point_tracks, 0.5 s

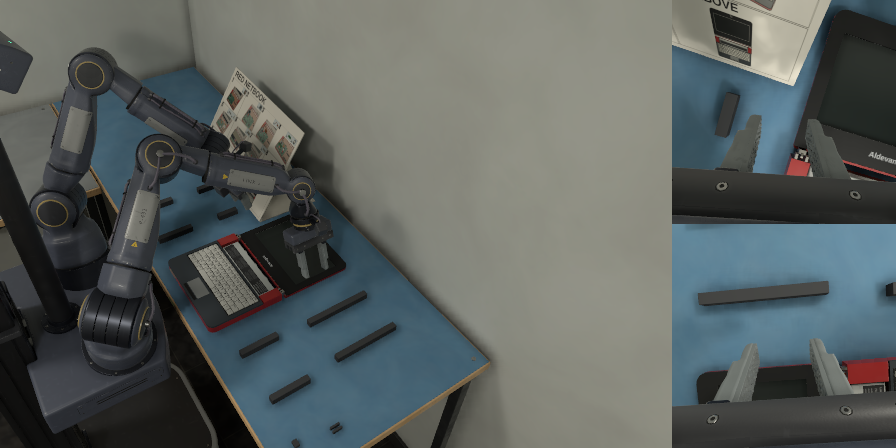R -52 109 1420, 15 88 44, -82 36 -44, 45. L -261 -64 1591, 18 53 83, 73 49 -48, 40. Base. Camera 1160, 5 -73 -68
0: (305.5, 224.2, 1.367)
1: (324.8, 262.0, 1.434)
2: (302.6, 272.4, 1.405)
10: (226.1, 173.5, 1.492)
11: (247.7, 204.9, 1.576)
12: (233.6, 194.7, 1.605)
base: (0.000, 0.000, 0.000)

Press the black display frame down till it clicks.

done
